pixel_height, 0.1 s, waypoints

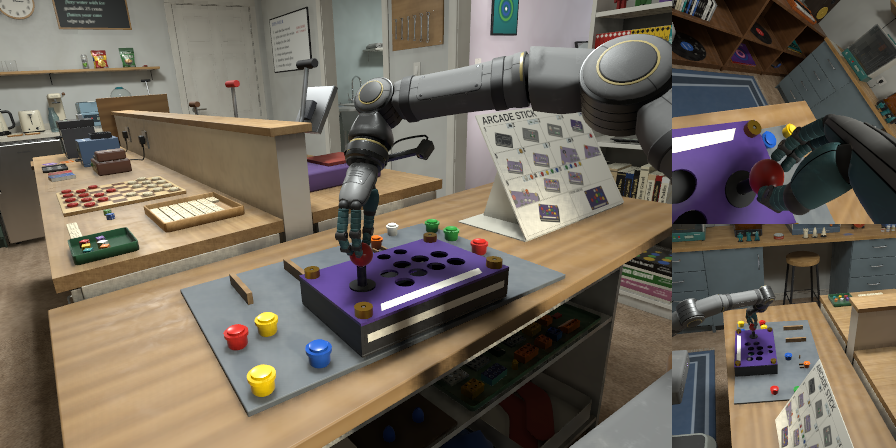R 21 225 581, -1 100 0, -50 -1 -86, 26, tips 13 20 105, 20 59 106, 5 58 105. Base. Camera 358, -2 31 95, 100 6 0

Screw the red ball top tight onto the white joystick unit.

R360244131500482499483t500502499i500498499m500499500 B500500500
